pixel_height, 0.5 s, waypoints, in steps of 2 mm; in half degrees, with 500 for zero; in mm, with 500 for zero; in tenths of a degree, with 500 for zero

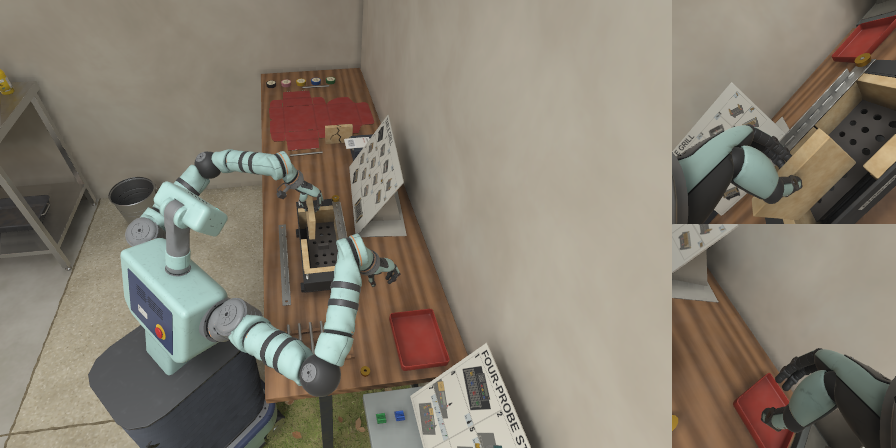R 124 946 700, 0 100 0, 94 0 34, 32, tips 13 17 105, 20 62 105, 5 62 105. L -86 975 1023, -5 100 0, -99 -5 -14, 14, tips 13 -26 104, 19 -53 105, 6 -53 105. Base. Camera 2026, 0 72 70, 100 0 0

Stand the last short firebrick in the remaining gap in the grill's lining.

R380280540500500500501t500500500i500500500m500500500 L304216505499500509486t502476490i498513495m499513494 B500500500
